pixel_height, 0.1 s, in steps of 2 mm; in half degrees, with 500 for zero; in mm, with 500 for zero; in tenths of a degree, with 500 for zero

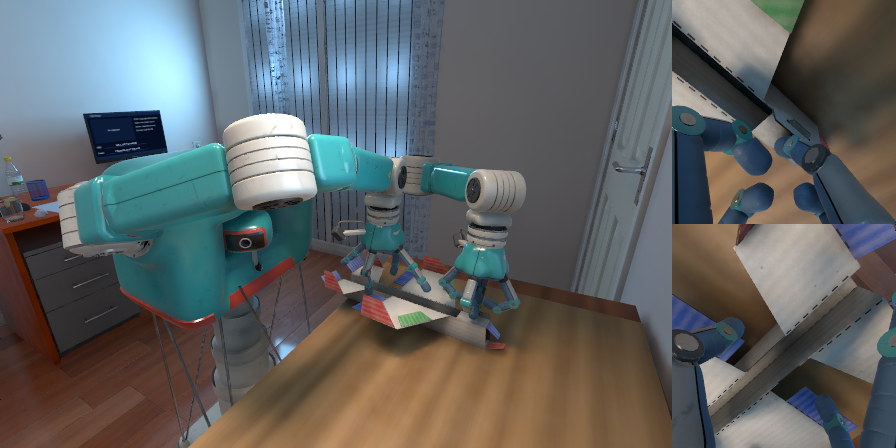R 84 349 623, 0 100 0, 62 0 79, 81, tips 0 -47 123, 96 0 109, 0 47 123, -96 0 109. L 229 358 511, -9 99 -11, 61 14 78, 6, tips 0 -1 123, 20 0 91, 0 -20 91, -19 0 91. Base. Camera 1220, -1 34 94, 100 3 0

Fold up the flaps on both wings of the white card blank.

R384278436500500500501t500500500i500500500m500501500r500500500 L472313430500500500501t500500500i500500500m500499501r500500500 B500500500
